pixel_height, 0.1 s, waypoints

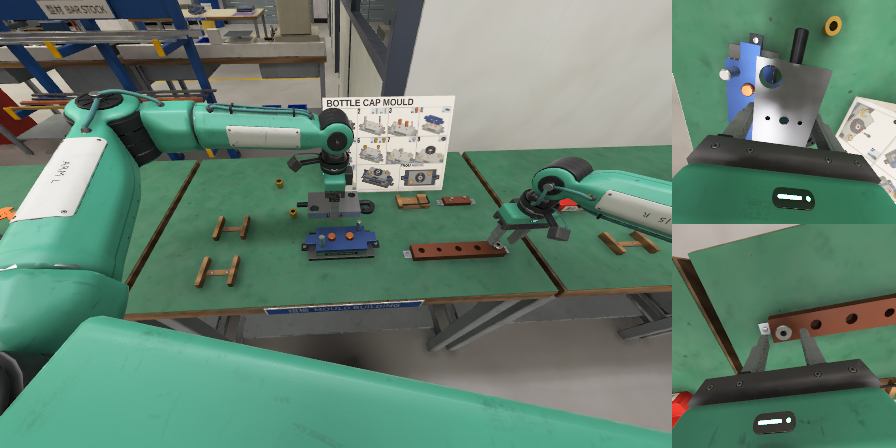R 451 494 357, 1 100 0, -100 1 -5, 46. L -7 439 439, -2 100 0, -5 0 100, 80. Camera 549, 0 77 64, 100 0 0

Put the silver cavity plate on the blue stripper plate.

R502238056499499501500 L340202115500500498490
